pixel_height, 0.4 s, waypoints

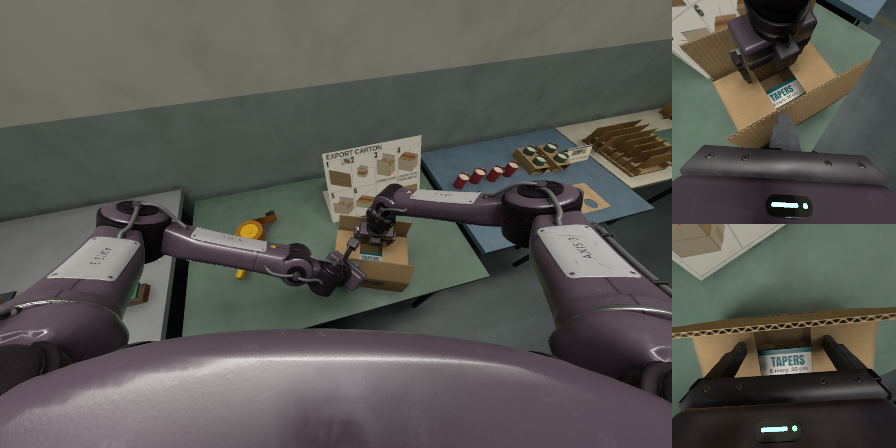R 134 734 396, 3 98 19, 99 0 -14, 110. L 63 659 267, 42 78 46, 74 0 -68, 0. Base. Camera 846, 0 84 54, 100 0 0

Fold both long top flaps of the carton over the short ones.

R371240111500499500501 L355259167499501500501 B500500500
